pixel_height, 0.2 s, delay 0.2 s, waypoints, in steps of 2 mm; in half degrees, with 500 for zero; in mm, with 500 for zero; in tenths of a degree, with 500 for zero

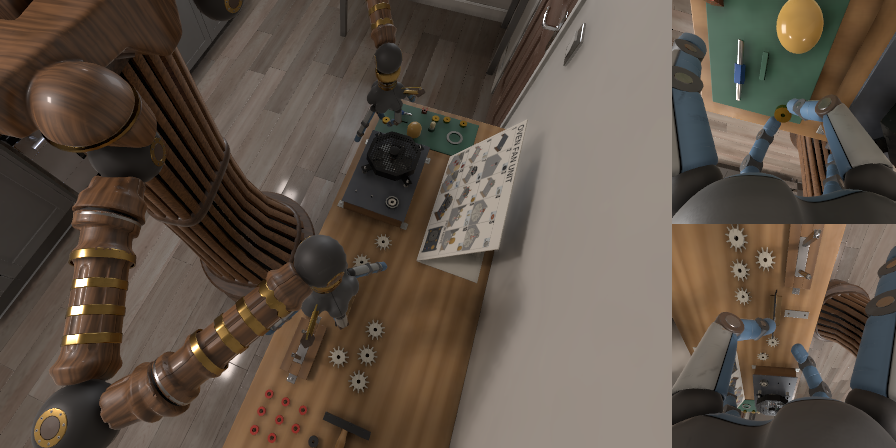R -33 802 170, 0 100 0, -49 0 87, 40, tips 0 -30 179, 144 0 159, 0 30 179, -146 0 157. L 165 1010 870, 9 99 7, 61 0 -79, 21, tips 0 20 179, 127 0 171, 0 -21 179, -133 0 168. Base. Camera 1938, -2 91 41, 100 2 0

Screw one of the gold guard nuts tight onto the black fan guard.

R326298568500500500499t500500500i502500499m500499499r500500500 L384111506500499500486t500495497i500500500m500507497r499500499 B500500500
